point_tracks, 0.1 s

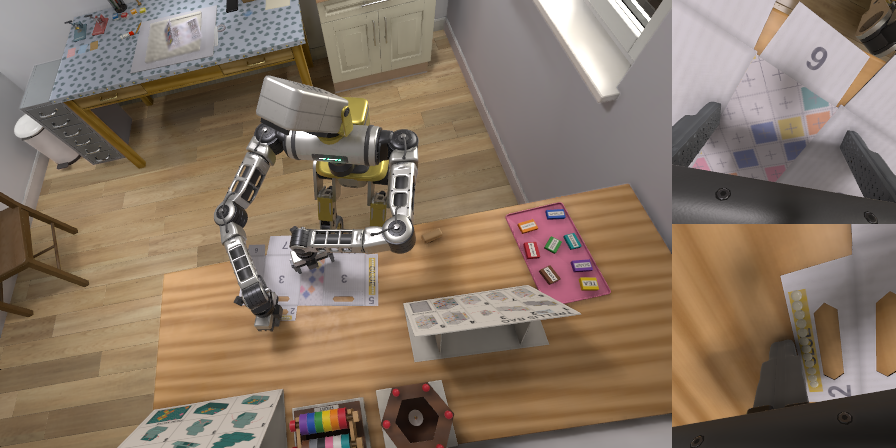R -199 325 1189, 15 58 80, 6 -81 58, 0. L -71 140 1255, 16 43 89, 94 -34 0, 110. Base. Camera 1178, -16 -43 -89
0: (263.5, 307.3, 1.093)
1: (274.2, 324.6, 1.183)
2: (275.2, 318.7, 1.194)
10: (306.8, 250.8, 1.149)
11: (332.2, 257.0, 1.255)
12: (297.1, 269.7, 1.255)
base: (0.000, 0.000, 0.000)

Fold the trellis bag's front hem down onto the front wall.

0: (263.8, 306.1, 1.094)
1: (274.5, 323.4, 1.184)
2: (275.5, 317.4, 1.196)
10: (307.2, 251.2, 1.153)
11: (332.6, 257.2, 1.259)
12: (297.6, 269.9, 1.260)
